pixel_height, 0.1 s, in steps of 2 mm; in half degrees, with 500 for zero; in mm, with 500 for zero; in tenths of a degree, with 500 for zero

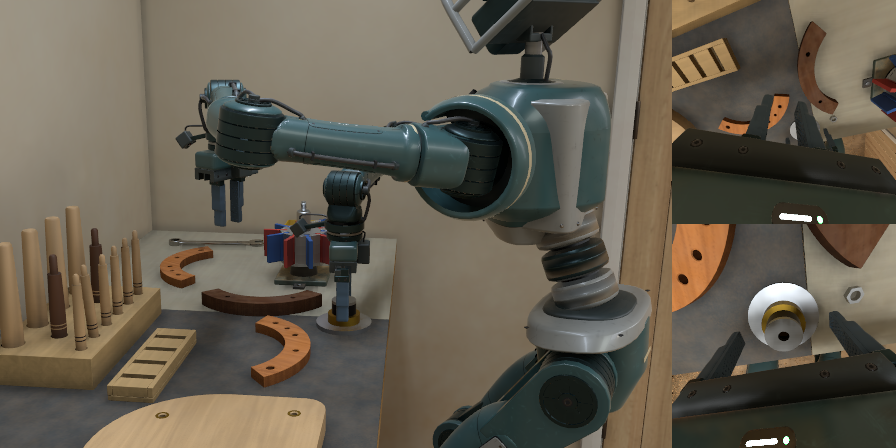R 19 487 1327, 0 100 1, 6 -1 100, 109. L -187 335 1340, 0 100 -1, 59 1 81, 30. Base. Camera 1271, 0 25 97, 100 -1 0

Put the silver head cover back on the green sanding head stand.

R343315379500500500500 L227216468500500500500 B500500500
